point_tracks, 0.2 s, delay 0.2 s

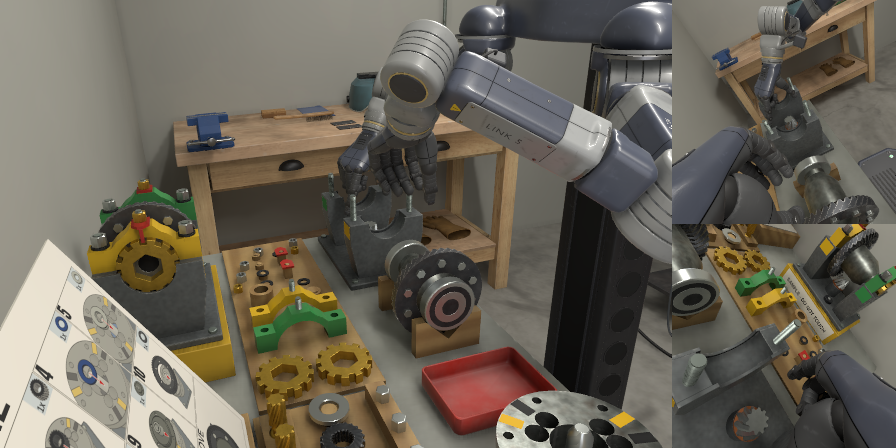R 65 -50 1090, 10 89 44, -71 38 -60, 71, tips 15 -11 123, 16 105 124, 7 43 74, -10 41 66, -22 39 59. L 122 -50 751, 27 82 50, 31 42 -85, 29, tips 15 -25 124, 21 -69 125, 4 -69 125, -12 -70 122, -28 -72 110. Base. Camera 505, -5 -92 -39
0: (361.7, 143.4, 1.037)
1: (380.6, 191.3, 1.117)
2: (351.1, 206.6, 1.063)
3: (0.015, -0.011, 0.123)
4: (0.016, 0.105, 0.124)
5: (0.007, 0.043, 0.074)
6: (-0.010, 0.041, 0.066)
7: (-0.022, 0.039, 0.059)
10: (403.1, 109.9, 0.691)
11: (428.5, 194.3, 0.730)
12: (413.0, 181.7, 0.772)
13: (0.015, -0.025, 0.124)
14: (0.021, -0.069, 0.125)
15: (0.004, -0.069, 0.125)
16: (-0.012, -0.070, 0.122)
17: (-0.028, -0.072, 0.110)
base: (0.000, 0.000, 0.000)

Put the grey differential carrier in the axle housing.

0: (361.8, 127.3, 1.008)
1: (376.6, 172.4, 1.104)
2: (357.7, 193.2, 1.038)
3: (0.016, -0.012, 0.123)
4: (0.016, 0.106, 0.124)
10: (403.3, 109.9, 0.691)
11: (428.6, 194.2, 0.730)
12: (413.1, 181.7, 0.772)
13: (0.015, -0.024, 0.124)
17: (-0.027, -0.072, 0.110)
